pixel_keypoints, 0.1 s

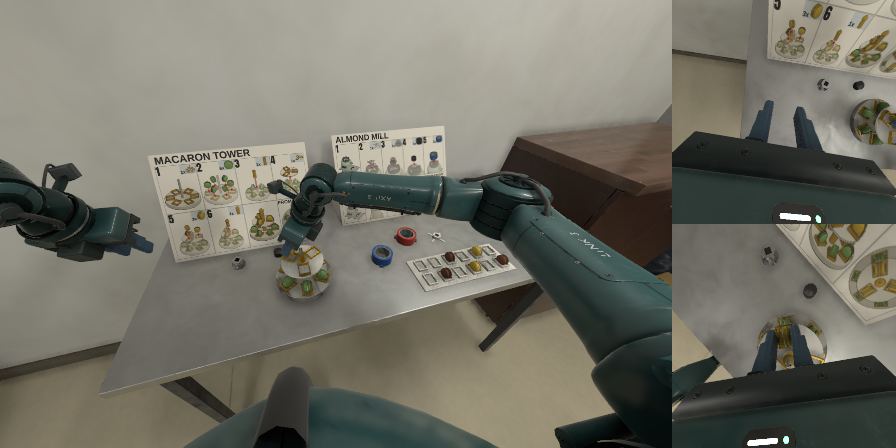R -116 57 548, -42 62 66, 27 -61 74, 20. L -387 46 431, -7 39 92, 99 -11 12, 30. Base. Camera 503, 0 -77 -63

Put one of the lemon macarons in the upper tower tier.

R468490509449543513455529503
